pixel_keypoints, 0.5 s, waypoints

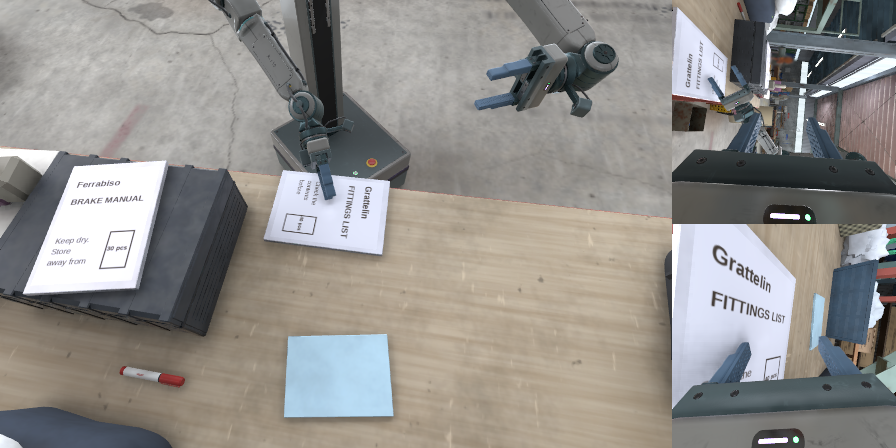R -17 -73 804, 26 97 3, 9 1 -100, 88. L 289 -254 634, -97 24 -7, -5 -46 -89, 60. Camera 1433, -5 -46 -89

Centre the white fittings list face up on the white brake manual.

R476339524488415528490404523 L708279499658272500643323500
